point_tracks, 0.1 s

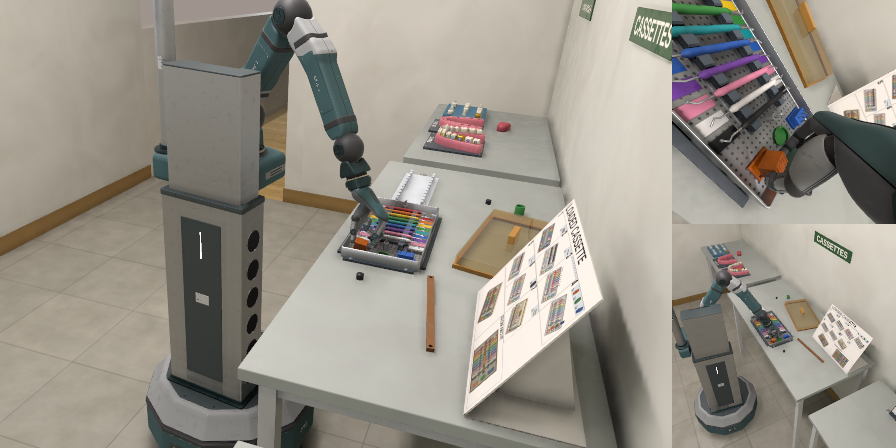R 68 44 1422, -34 92 21, 92 37 -14, 16, tips 15 24 124, 16 66 125, 7 44 63. Base. Camera 656, 7 -91 -41
0: (378.9, 196.5, 1.397)
1: (355.3, 237.9, 1.425)
2: (368.6, 243.3, 1.420)
3: (0.015, 0.024, 0.124)
4: (0.016, 0.066, 0.125)
5: (0.007, 0.044, 0.063)
base: (0.000, 0.000, 0.000)

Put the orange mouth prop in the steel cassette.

0: (374.4, 196.5, 1.408)
1: (356.8, 240.6, 1.428)
2: (364.7, 243.2, 1.424)
3: (0.016, 0.035, 0.122)
4: (0.016, 0.056, 0.123)
